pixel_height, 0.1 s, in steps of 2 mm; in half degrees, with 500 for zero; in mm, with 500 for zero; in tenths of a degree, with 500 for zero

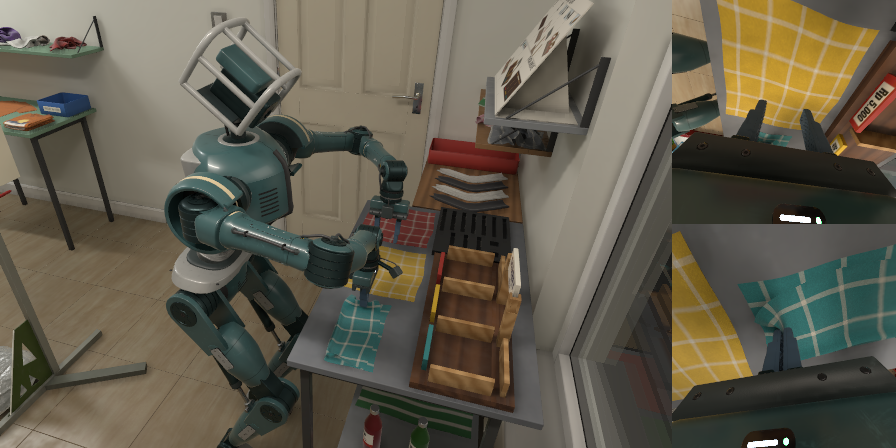R 93 838 959, -1 100 -3, -30 -3 -95, 2. L 166 754 1157, -5 99 -15, 96 1 -29, 48. Base. Camera 1629, 1 52 85, 100 -2 0

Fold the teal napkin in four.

R363301394501500500498 L385236437 B500500500
